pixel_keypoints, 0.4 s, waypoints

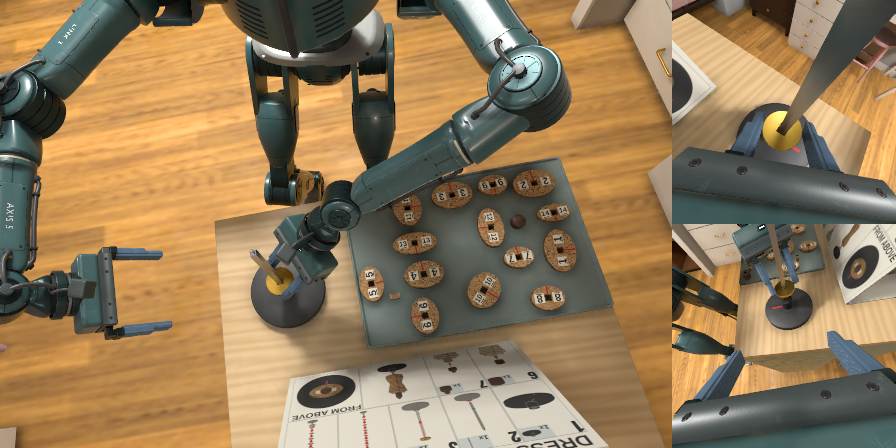R -292 108 750, 74 4 67, 25 91 -34, 110. L -102 100 822, -53 61 58, -54 -78 32, 51. Base. Camera 900, -9 -33 -94

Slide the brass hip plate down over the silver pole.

R241603500 L476522500428544508459619492
